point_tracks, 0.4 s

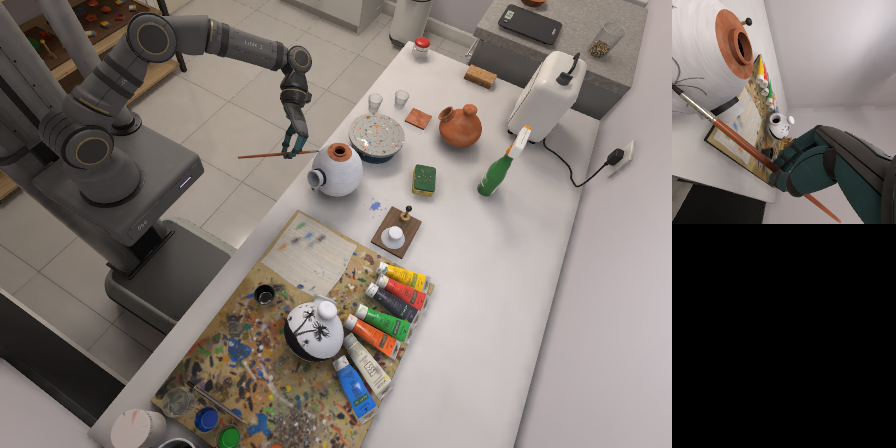R -126 -183 905, -51 76 41, 57 65 -50, 7, tips 13 33 104, 18 50 105, 4 54 105. Base. Camera 1633, 8 -49 -87
0: (308.0, 109.0, 0.856)
1: (282.8, 148.0, 0.912)
2: (288.1, 153.8, 0.899)
3: (0.013, 0.033, 0.104)
4: (0.018, 0.050, 0.105)
5: (0.004, 0.054, 0.105)
base: (0.000, 0.000, 0.000)

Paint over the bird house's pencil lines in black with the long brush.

0: (310.9, 109.2, 0.850)
1: (285.0, 148.5, 0.904)
2: (290.1, 153.9, 0.892)
3: (0.013, 0.034, 0.104)
4: (0.017, 0.048, 0.105)
